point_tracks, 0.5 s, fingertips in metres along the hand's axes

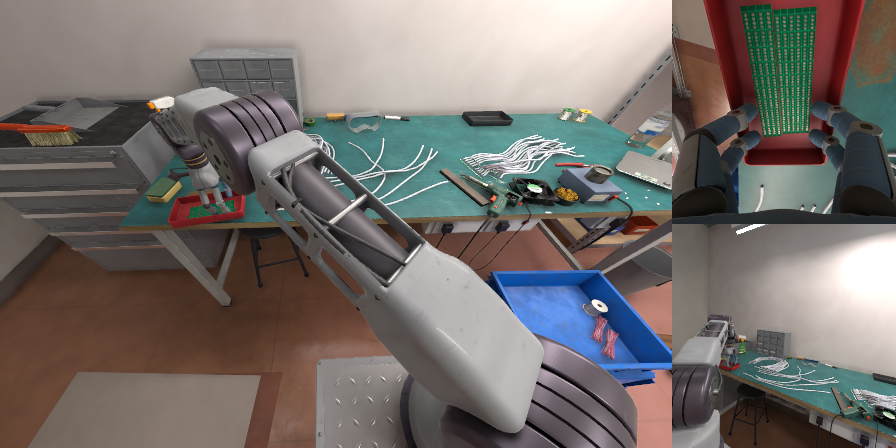R -366 -67 720, 4 65 76, -24 -73 64, 59, tips 18 -37 146, 18 39 147, -18 38 147, -18 -37 146. Base. Camera 1272, 0 -66 -75
0: (202.8, 171.1, 0.629)
1: (220.1, 210.5, 0.694)
2: (222.1, 194.1, 0.745)
3 thumb: (0.018, -0.037, 0.146)
4 index: (0.018, 0.039, 0.147)
5 middle: (-0.018, 0.038, 0.147)
6 ring: (-0.018, -0.037, 0.146)
base: (0.000, 0.000, 0.000)

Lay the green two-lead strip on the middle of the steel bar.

0: (204.3, 153.1, 0.585)
1: (217.6, 197.7, 0.648)
2: (222.8, 181.0, 0.700)
4 index: (0.018, 0.037, 0.147)
5 middle: (-0.018, 0.037, 0.147)
6 ring: (-0.018, -0.037, 0.147)
